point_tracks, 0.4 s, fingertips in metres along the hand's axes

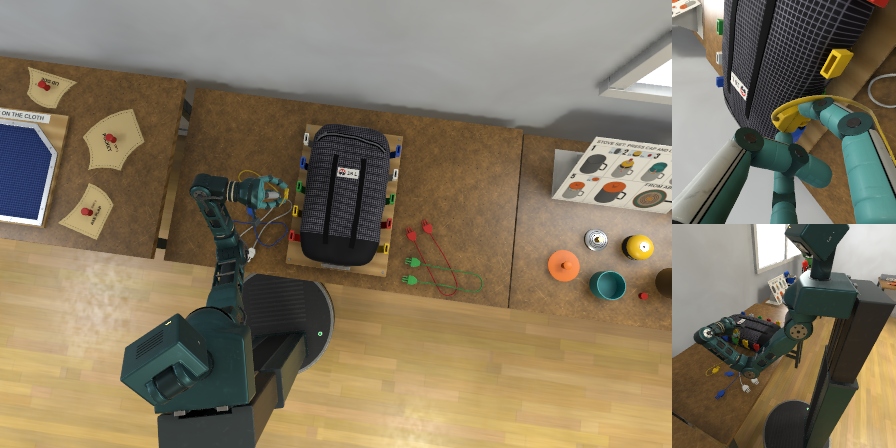R -164 -94 1320, 73 -2 68, -67 -21 71, 36, tips 0 30 106, 21 12 157, -21 12 157. Base. Camera 1524, -1 -12 -99
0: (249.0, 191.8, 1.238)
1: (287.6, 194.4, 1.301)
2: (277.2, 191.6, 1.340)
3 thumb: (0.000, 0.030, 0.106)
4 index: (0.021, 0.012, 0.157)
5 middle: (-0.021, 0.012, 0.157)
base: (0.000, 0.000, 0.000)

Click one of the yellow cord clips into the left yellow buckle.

0: (256.8, 197.7, 1.257)
1: (294.0, 205.7, 1.315)
2: (286.9, 206.1, 1.347)
3 thumb: (0.000, 0.029, 0.106)
4 index: (0.002, 0.002, 0.149)
5 middle: (-0.002, 0.002, 0.149)
